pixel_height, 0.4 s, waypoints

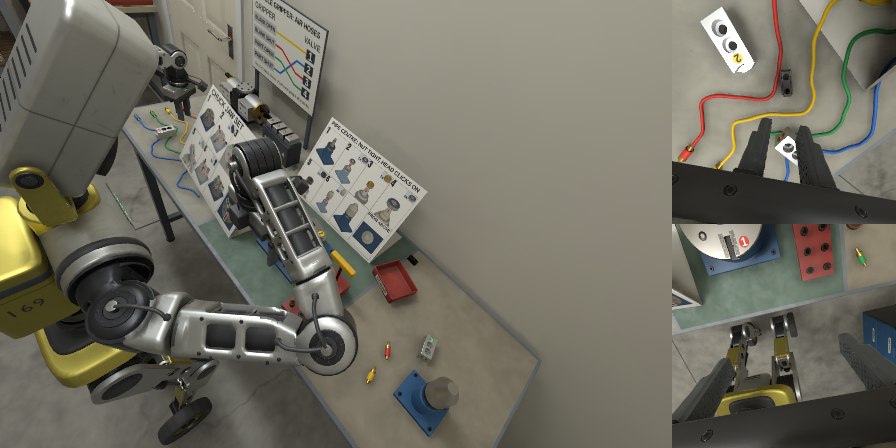R -55 522 368, 0 100 0, 67 0 -74, 110. L -423 716 1028, 0 100 0, -32 -1 -95, 27. Base. Camera 820, 17 75 63, 98 -21 0

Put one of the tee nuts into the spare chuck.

R254238298 L191128047500466500500 B500500500
